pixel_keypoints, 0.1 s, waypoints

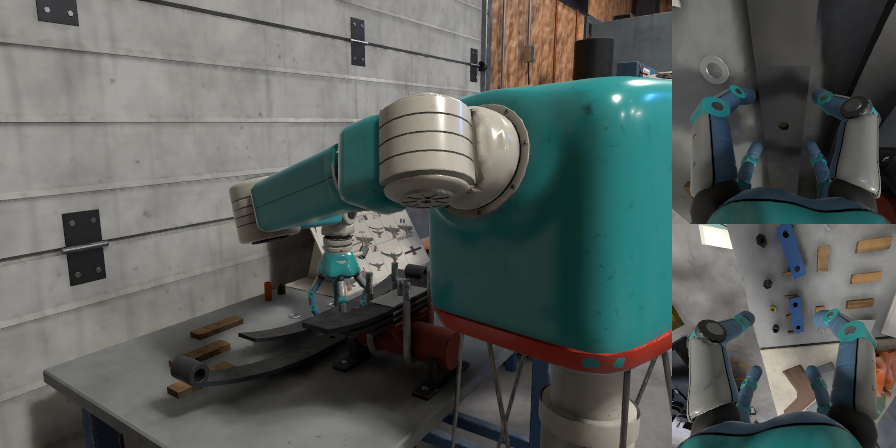R 424 -63 1185, 2 98 17, 0 -17 99, 84, tips 0 -49 123, 49 0 124, 0 48 123, -48 0 123. L 8 179 1070, 3 99 17, 99 -5 10, 80, tips 0 47 123, 47 0 123, 0 -47 123, -47 0 123. Base. Camera 381, -3 -98 -17

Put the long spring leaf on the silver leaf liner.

R683379500690462497674454503t500500500i500500500m500501500r501500500 L496545488524627489472632488t500501500i500500500m500500500r499500500 B500500500
